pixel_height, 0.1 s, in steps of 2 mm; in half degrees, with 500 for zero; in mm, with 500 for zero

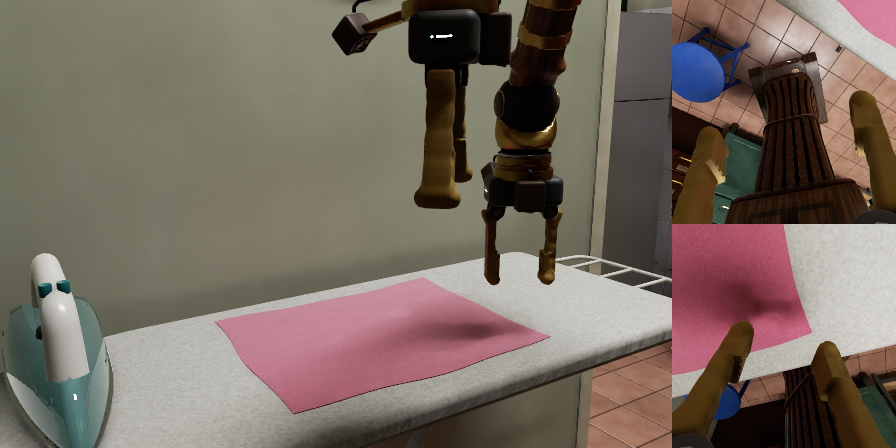R 227 244 755, 0 100 0, 100 0 -5, 50. L 85 79 482, 0 100 0, 28 0 96, 100. Camera 1209, -1 23 97, 100 2 0

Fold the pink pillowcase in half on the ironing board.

R516289470500518500500 L445178565
